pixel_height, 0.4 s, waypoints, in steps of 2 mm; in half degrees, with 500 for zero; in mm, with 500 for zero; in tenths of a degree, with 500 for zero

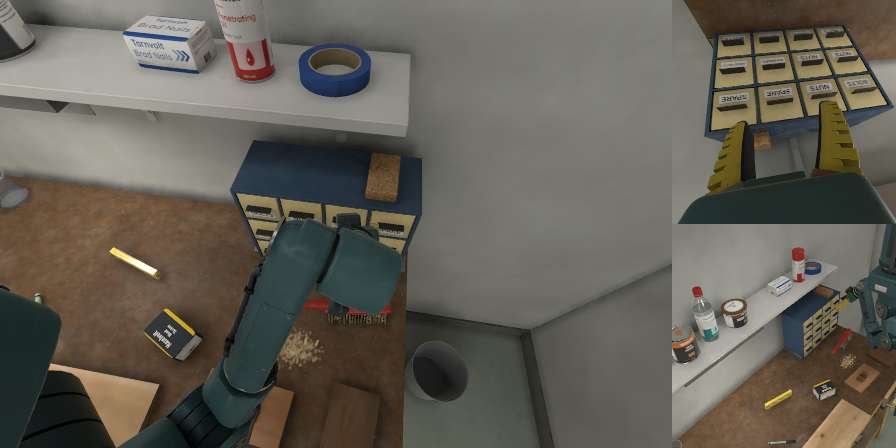R 15 446 280, -4 74 67, -100 1 -8, 80. Base. Camera 1667, 0 83 56, 100 0 0

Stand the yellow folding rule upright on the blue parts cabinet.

R275241582501471501496 B500500500
